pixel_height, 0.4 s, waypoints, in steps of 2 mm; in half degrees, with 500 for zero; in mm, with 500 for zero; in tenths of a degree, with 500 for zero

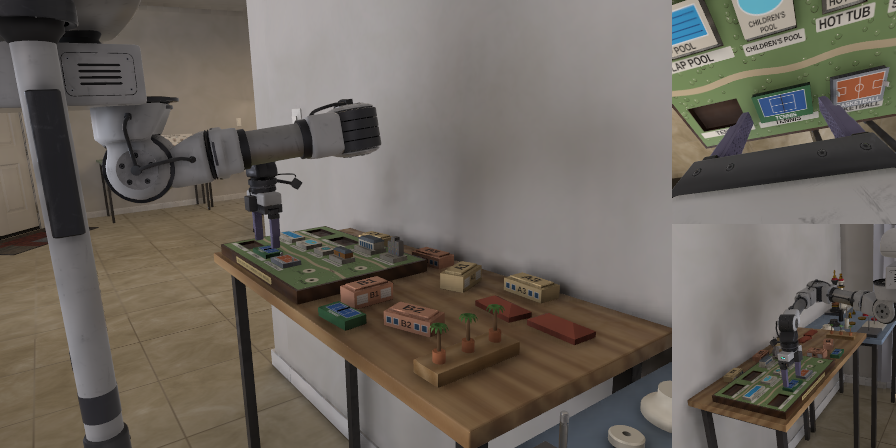R -187 292 1193, -1 100 0, 51 1 -86, 93. Base. Camera 1178, -1 21 98, 100 5 0

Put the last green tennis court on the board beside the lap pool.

R285245450500497500500 B500500500
